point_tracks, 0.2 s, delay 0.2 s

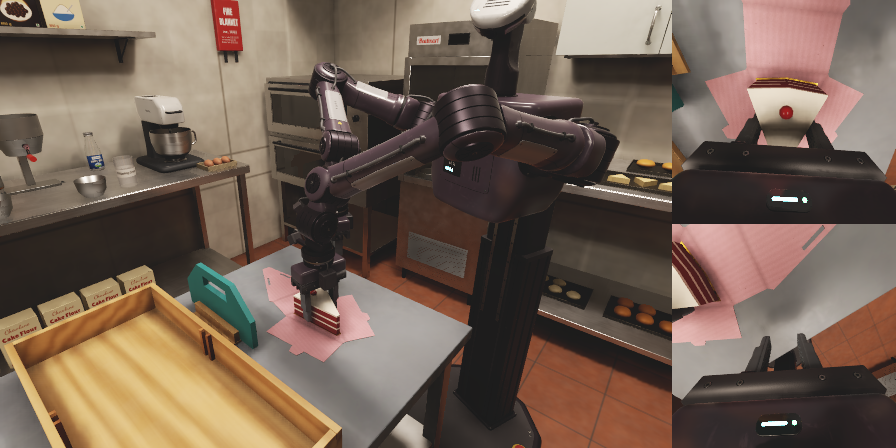R -2 83 975, 2 91 41, -28 -39 88, 38. L -35 189 829, 2 91 40, 82 -24 52, 56. Base. Camera 540, -1 -91 -41
0: (333.3, 212.4, 0.927)
1: (337.5, 260.2, 0.950)
2: (331.2, 250.0, 1.001)
10: (317.5, 261.1, 0.781)
11: (333.5, 302.3, 0.849)
12: (304.6, 314.7, 0.810)
base: (0.000, 0.000, 0.000)

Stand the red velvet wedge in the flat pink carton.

0: (333.5, 212.3, 0.927)
1: (337.6, 260.1, 0.950)
2: (331.3, 249.9, 1.001)
10: (317.7, 263.6, 0.784)
11: (335.6, 303.6, 0.855)
12: (302.7, 317.9, 0.810)
